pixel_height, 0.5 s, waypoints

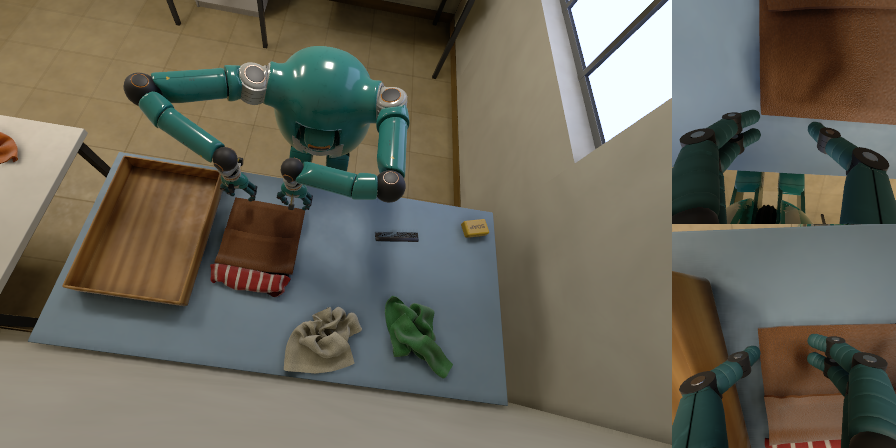R -248 1051 531, 3 100 1, 99 -2 -12, 52, tips 0 -35 145, 12 34 146, -12 34 147. L -47 1056 507, 2 100 -1, -99 2 13, 52, tips 0 35 145, 12 -34 146, -12 -34 146. Base. Camera 1117, 9 92 38, 99 -10 0

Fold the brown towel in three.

R243198022500500500501t500500500i500500500m500500500 L294207021500500500499t500500500i500499500m500500500
